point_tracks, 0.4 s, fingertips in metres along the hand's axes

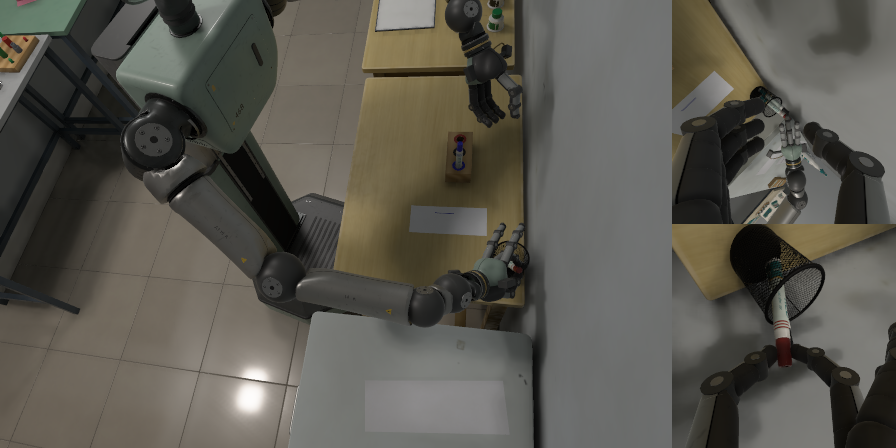R 407 104 1039, 78 -13 61, -10 -99 -9, 9, tips 0 -14 145, 23 99 132, 0 13 146, -23 99 132. L 377 -248 1037, 46 85 26, 43 4 -90, 40, tips 0 30 145, 23 -28 147, 0 -28 147, -23 -28 146. Base. Camera 1180, -19 -44 -88
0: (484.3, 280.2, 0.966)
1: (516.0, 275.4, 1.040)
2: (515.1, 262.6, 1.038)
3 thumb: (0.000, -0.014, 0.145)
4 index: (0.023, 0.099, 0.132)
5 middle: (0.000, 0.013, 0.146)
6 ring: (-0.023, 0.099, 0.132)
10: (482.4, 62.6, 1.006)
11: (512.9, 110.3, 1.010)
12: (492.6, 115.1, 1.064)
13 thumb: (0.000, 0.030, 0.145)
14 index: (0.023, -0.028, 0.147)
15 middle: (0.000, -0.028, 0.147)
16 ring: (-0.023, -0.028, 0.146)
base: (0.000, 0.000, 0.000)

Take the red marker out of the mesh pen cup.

0: (484.3, 276.8, 0.897)
1: (519.3, 269.3, 0.968)
2: (518.8, 260.0, 0.966)
3 thumb: (0.000, 0.001, 0.138)
4 index: (0.023, 0.089, 0.140)
5 middle: (0.000, -0.012, 0.134)
6 ring: (-0.023, 0.089, 0.140)
10: (478.2, 68.0, 1.006)
11: (508.7, 115.7, 1.009)
12: (488.6, 120.2, 1.064)
16 ring: (-0.023, -0.027, 0.146)
